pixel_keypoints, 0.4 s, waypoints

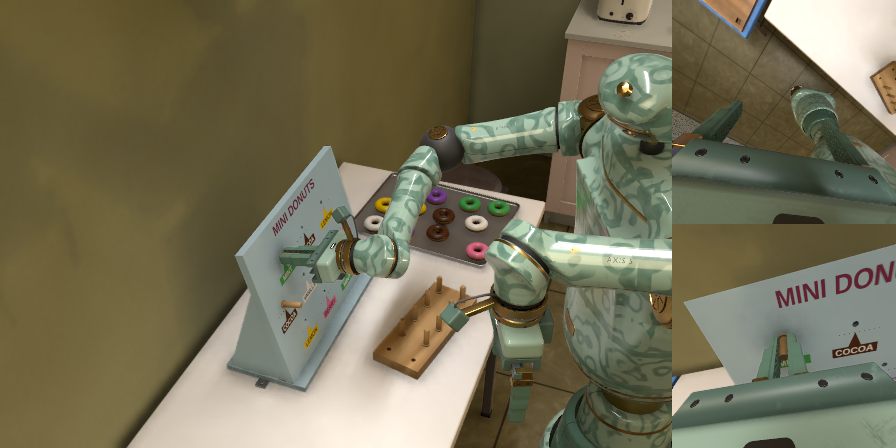R -92 62 1643, -88 1 48, 39 -56 73, 11. L 229 205 1126, 3 80 60, -1 -60 80, 110. Base. Camera 1279, -4 -80 -60

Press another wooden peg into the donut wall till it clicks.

R506547500446557496456536504 L677629500 B500500500
